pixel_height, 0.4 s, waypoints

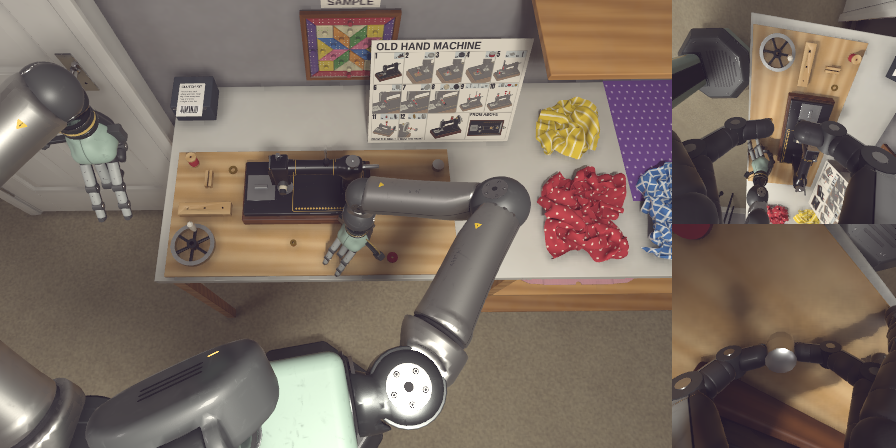R 41 1180 367, -1 100 0, -70 -1 -71, 18, tips 0 -21 129, 23 89 139, 0 14 130, -23 88 140. L -411 761 391, 0 100 -1, -8 1 100, 16, tips 0 17 129, 23 -103 129, 0 -16 130, -23 -102 129. Base. Camera 1199, -1 94 34, 100 1 0

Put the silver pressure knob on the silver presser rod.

R354243028501500499485t500507497i500493504m500489494r500493504 L122166438500500500501t500500500i500501500m500499500r500500500 B500500500
